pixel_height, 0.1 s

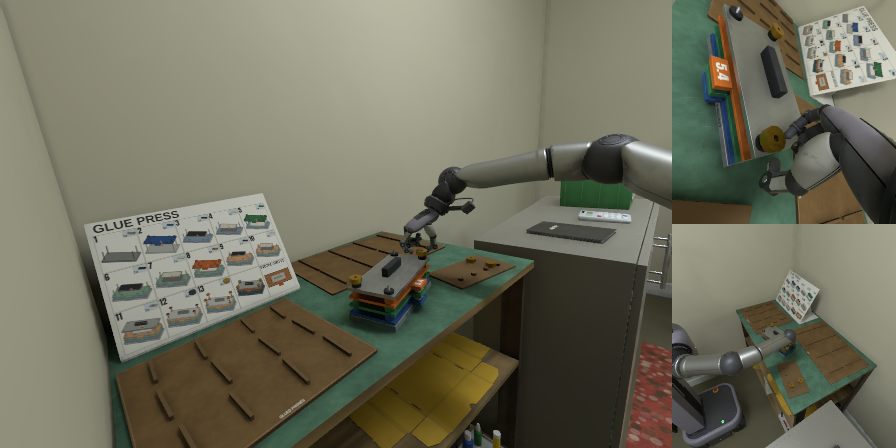R 188 277 735, 0 100 0, -100 0 -7, 18, tips 14 18 90, 14 61 91, 5 36 62, -8 34 56. Base. Camera 366, -2 24 97, 100 10 0

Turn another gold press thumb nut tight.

R418256088500500500499t499500500i500500500m500500500r500500500 B500500499
